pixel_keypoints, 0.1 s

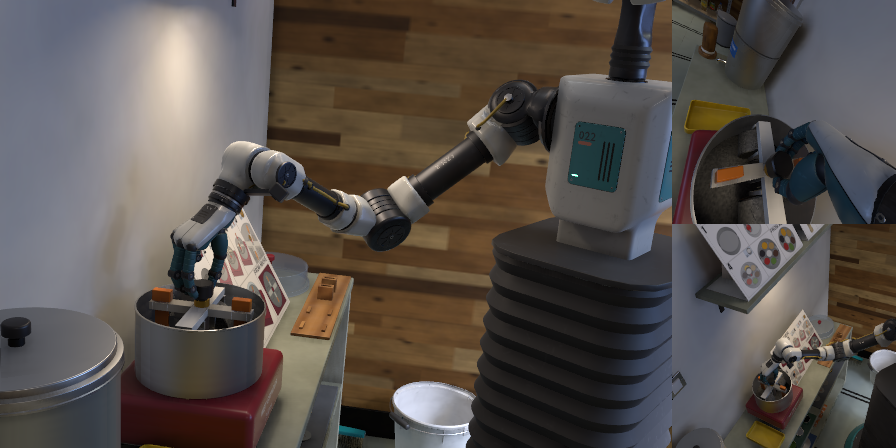R -224 104 1223, -7 96 27, -68 15 -72, 27, tips 11 25 124, 25 68 125, 6 67 124, -9 40 58, -21 40 52. Base. Camera 692, 8 -96 -27

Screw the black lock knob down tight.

R368487500374588493357593507t509532488i497483495m500487495r499501499l500501499 B500500500
